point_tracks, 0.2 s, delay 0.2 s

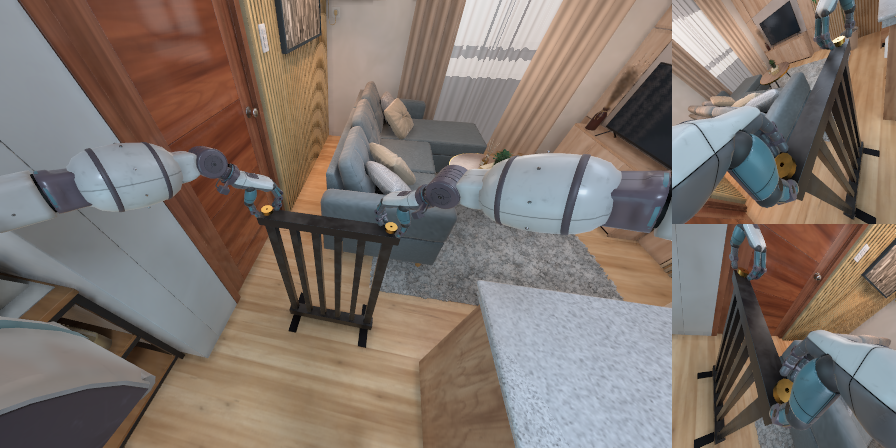R 183 8 754, -1 70 71, -60 -57 55, 51, tips 21 22 153, 30 94 154, 5 94 154. L -253 -55 818, 0 70 72, -81 42 -41, 51, tips 22 -22 153, 30 -93 154, 6 -94 154. Base. Head 20 46. Camera 1459, 0 -69 -72
0: (396.7, 197.7, 0.668)
1: (397.5, 231.8, 0.734)
2: (381.9, 219.6, 0.774)
3: (0.021, 0.022, 0.153)
4: (0.030, 0.094, 0.154)
5: (0.005, 0.094, 0.154)
10: (257.7, 180.6, 0.731)
11: (256.6, 211.9, 0.803)
12: (274.7, 204.2, 0.832)
13: (0.022, -0.022, 0.153)
14: (0.030, -0.093, 0.154)
15: (0.006, -0.094, 0.154)
base: (0.000, 0.000, 0.000)
head: (0.350, 0.803)

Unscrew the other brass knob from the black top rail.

0: (396.7, 197.9, 0.669)
1: (393.2, 233.3, 0.731)
2: (386.3, 218.2, 0.779)
3: (0.022, 0.022, 0.153)
10: (257.5, 180.4, 0.733)
11: (255.8, 208.1, 0.817)
12: (275.4, 207.6, 0.819)
